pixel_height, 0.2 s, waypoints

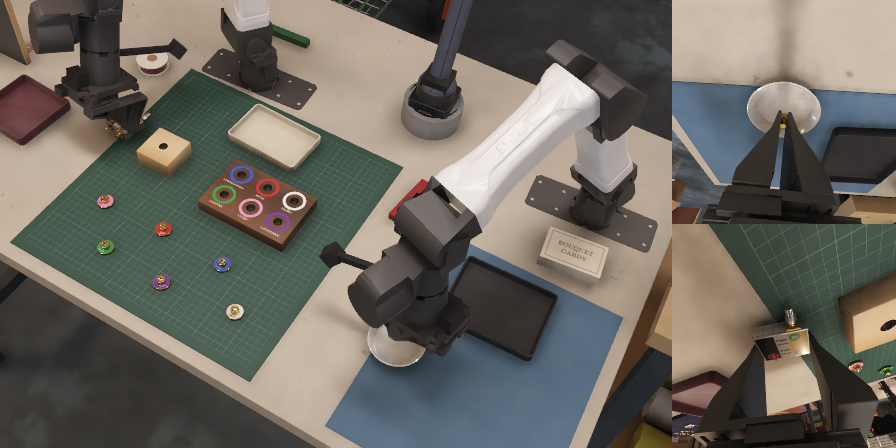R -297 945 895, -12 96 -27, 72 -10 -69, 49. L 123 930 512, 11 99 -11, 64 2 77, 7. Camera 963, 4 80 59, 100 -5 0

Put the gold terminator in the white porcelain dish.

R124121014500501500495 L393334022500500500495
